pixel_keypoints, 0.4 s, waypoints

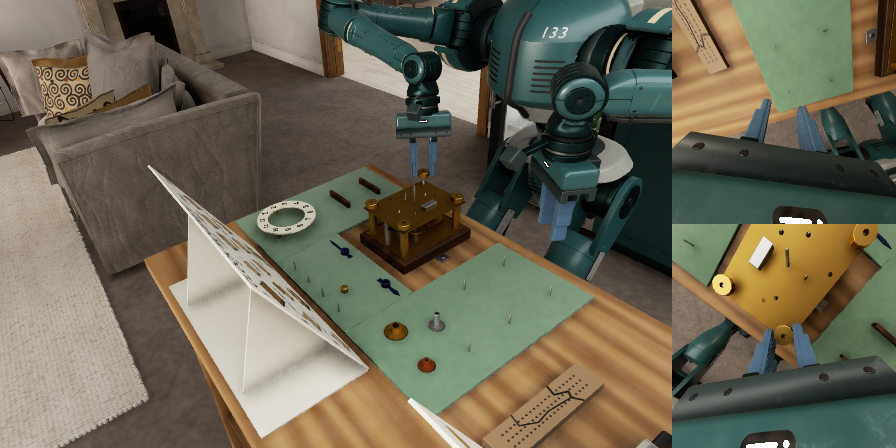R 186 -114 1037, 7 94 33, -99 3 14, 24. L 331 1 744, 10 82 56, -4 -56 83, 34. Base. Camera 621, -10 -82 -56

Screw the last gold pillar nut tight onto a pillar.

R585341506590425507580425504 B500500500
